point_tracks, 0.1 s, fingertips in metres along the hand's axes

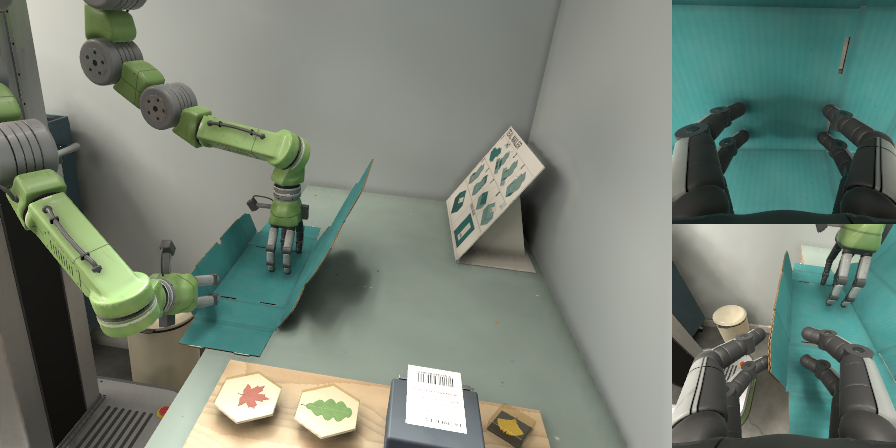R -270 122 940, 10 4 99, 99 -2 -10, 40, tips 19 -28 147, 18 28 146, -18 27 146, -18 -24 146. L -117 77 1141, -6 91 41, 17 -39 90, 85, tips 18 51 146, 18 -51 146, -18 -50 147, -18 50 147. Base. Camera 1381, 7 -91 -41
0: (166.0, 293.2, 0.820)
1: (178.8, 287.0, 0.943)
2: (208.9, 286.9, 0.937)
3 thumb: (0.019, -0.028, 0.147)
4 index: (0.018, 0.028, 0.146)
5 middle: (-0.018, 0.027, 0.146)
6 ring: (-0.018, -0.024, 0.146)
10: (285.9, 208.2, 1.093)
11: (290.6, 246.1, 1.189)
12: (278.7, 266.6, 1.094)
13 thumb: (0.018, 0.051, 0.146)
14 index: (0.018, -0.051, 0.146)
15 middle: (-0.018, -0.050, 0.147)
16 ring: (-0.018, 0.050, 0.147)
base: (0.000, 0.000, 0.000)

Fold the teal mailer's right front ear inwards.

0: (146.3, 310.6, 0.780)
1: (159.7, 305.0, 0.902)
2: (191.5, 302.5, 0.898)
3 thumb: (0.019, -0.028, 0.146)
5 middle: (-0.018, 0.028, 0.146)
6 ring: (-0.018, -0.027, 0.147)
10: (285.0, 213.5, 1.099)
11: (289.5, 250.5, 1.197)
12: (276.9, 271.8, 1.098)
13 thumb: (0.018, 0.051, 0.147)
14 index: (0.018, -0.054, 0.147)
16 ring: (-0.018, 0.050, 0.148)
